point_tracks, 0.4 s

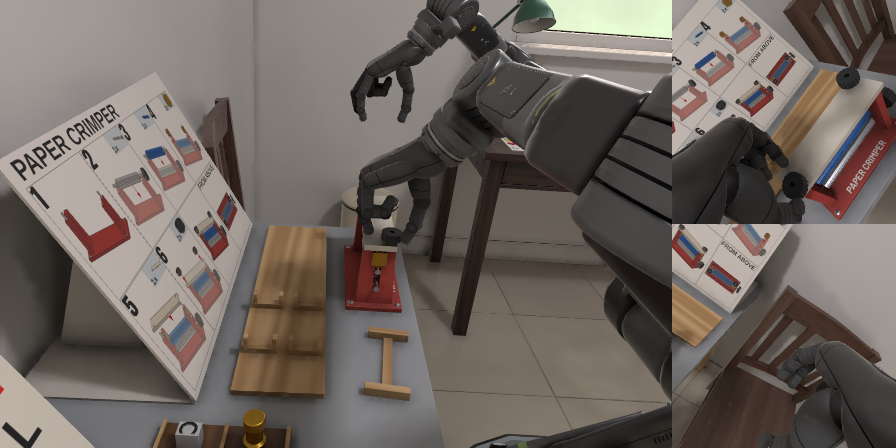R 88 -209 954, -7 89 44, -100 -6 -2, 58, tips 15 10 124, 24 83 126, 6 83 125, -10 40 66, -21 39 60. L 68 8 663, -6 89 44, 92 22 -32, 22, tips 15 -21 124, 15 -73 126, 6 -44 74, -10 -40 66, -22 -39 60. Base. Camera 423, 7 -89 -45
0: (388.5, 47.4, 0.901)
1: (401.7, 114.8, 0.955)
2: (360.9, 111.9, 0.953)
3: (0.015, 0.010, 0.124)
4: (0.024, 0.083, 0.126)
5: (0.006, 0.083, 0.125)
6: (-0.010, 0.040, 0.066)
7: (-0.021, 0.039, 0.060)
10: (397.2, 141.2, 0.610)
11: (401.8, 232.3, 0.656)
12: (371.3, 225.1, 0.670)
13: (0.015, -0.021, 0.124)
14: (0.015, -0.073, 0.126)
15: (0.006, -0.044, 0.074)
16: (-0.010, -0.040, 0.066)
17: (-0.022, -0.039, 0.060)
base: (0.000, 0.000, 0.000)

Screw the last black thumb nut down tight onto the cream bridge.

0: (388.5, 47.2, 0.901)
1: (401.7, 114.6, 0.955)
2: (360.7, 111.8, 0.953)
4: (0.024, 0.084, 0.126)
6: (-0.010, 0.041, 0.065)
10: (396.7, 140.1, 0.610)
11: (401.0, 230.5, 0.659)
12: (370.3, 224.8, 0.667)
13: (0.015, -0.022, 0.124)
14: (0.015, -0.072, 0.126)
16: (-0.010, -0.041, 0.066)
17: (-0.021, -0.039, 0.060)
